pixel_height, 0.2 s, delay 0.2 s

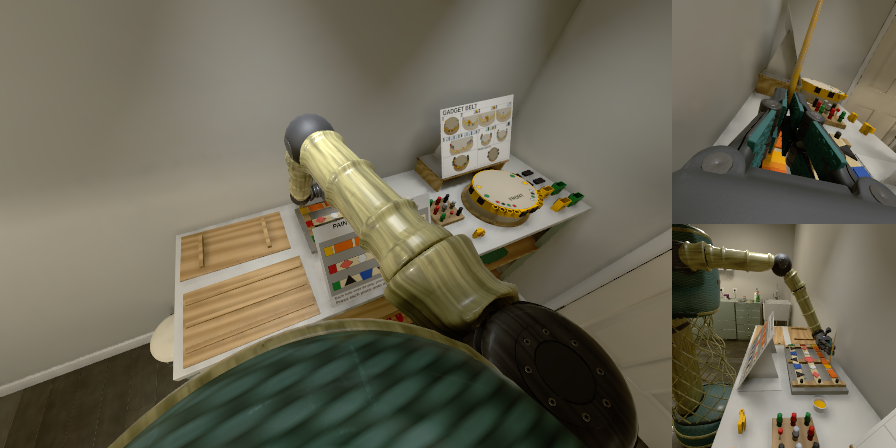R 64 694 835, 93 -3 37, 37 -1 -93, 7. Base. Head -27 50. Camera 824, 0 76 65, 100 0 0

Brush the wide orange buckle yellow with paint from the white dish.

R352184128501499501493 B500500500
